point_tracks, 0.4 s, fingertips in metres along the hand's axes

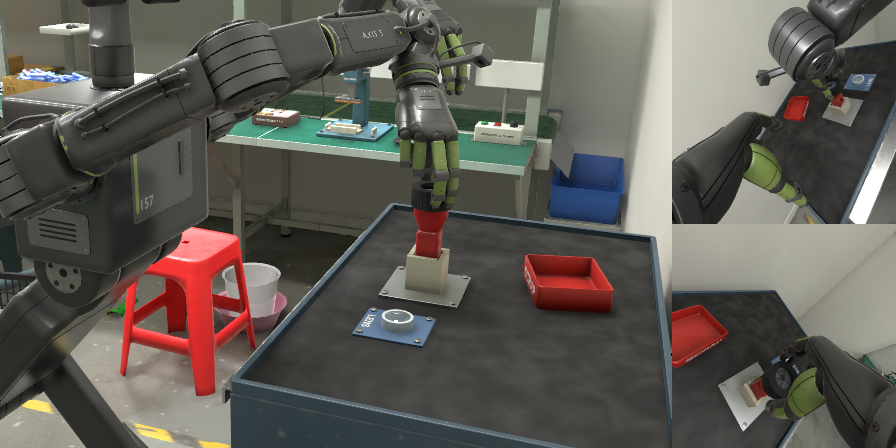R 133 -47 1078, -2 95 32, 17 32 -93, 64, tips 15 7 124, 24 86 125, 6 86 125, -10 40 65, -21 39 60. L 142 -224 1257, 0 95 31, -66 -24 72, 96, tips 15 12 123, 23 -106 124, 6 -106 125, -10 -40 66, -21 -39 60. Base. Camera 458, 3 -94 -33
0: (438.3, 99.9, 1.040)
1: (424.3, 179.9, 1.117)
2: (441.7, 196.9, 1.039)
3 thumb: (0.015, 0.007, 0.124)
4 index: (0.024, 0.086, 0.125)
5 middle: (0.006, 0.086, 0.125)
6 ring: (-0.010, 0.040, 0.065)
7 little: (-0.021, 0.039, 0.060)
10: (427.7, 2.9, 1.219)
11: (398.6, 77.7, 1.298)
12: (452.7, 85.7, 1.215)
13 thumb: (0.015, 0.012, 0.123)
14 index: (0.023, -0.106, 0.124)
15 middle: (0.006, -0.106, 0.125)
16 ring: (-0.010, -0.040, 0.066)
17 little: (-0.021, -0.039, 0.060)
base: (0.000, 0.000, 0.000)

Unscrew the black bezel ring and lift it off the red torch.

0: (437.4, 100.8, 1.039)
1: (423.9, 181.1, 1.114)
2: (439.9, 197.5, 1.039)
3 thumb: (0.015, 0.011, 0.124)
4 index: (0.024, 0.082, 0.125)
5 middle: (0.006, 0.082, 0.125)
6 ring: (-0.010, 0.041, 0.065)
7 little: (-0.021, 0.039, 0.059)
10: (427.1, 2.6, 1.218)
11: (398.1, 77.5, 1.297)
12: (452.2, 85.5, 1.213)
16 ring: (-0.010, -0.041, 0.067)
